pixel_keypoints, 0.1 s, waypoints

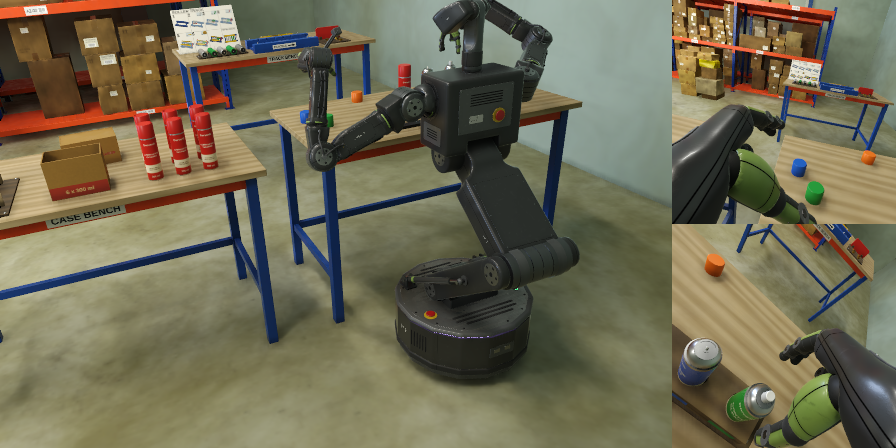R 474 -727 2270, 5 89 46, -51 -37 77, 83, tips 15 -3 124, 23 94 127, 6 98 125, -10 40 67, -22 39 60. L -55 -541 1866, 33 13 93, 77 54 -35, 96, tips 15 12 123, 23 -106 124, 6 -106 125, -10 -40 66, -21 -39 59. Base. Camera 1472, -6 -89 -46

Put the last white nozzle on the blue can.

R603206474609255480597250470t500517500i501488498m500484500r500500501l500500500 L470241500t500500500i500500500m500500500l500500500 B500500500
